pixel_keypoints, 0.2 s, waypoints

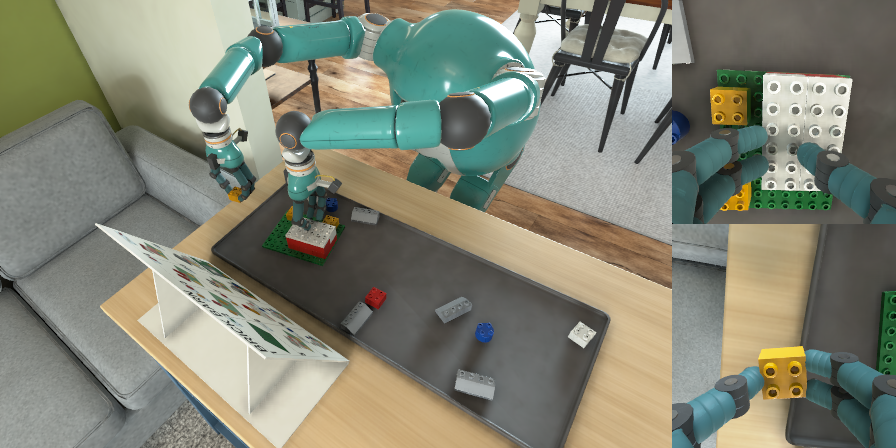R -242 -80 1057, 8 69 72, 89 27 -36, 25, tips 0 -22 145, 12 20 146, -12 21 145. L -57 -10 980, 8 70 71, -42 67 -61, 20, tips 0 18 145, 12 -20 146, -12 -18 146. Base. Camera 775, -8 -69 -72

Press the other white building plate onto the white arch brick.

R390387490398445488408450493t500531485i500474488m500477491 L469429483469506479485478492t500513501i500489501m500488501 B500500500
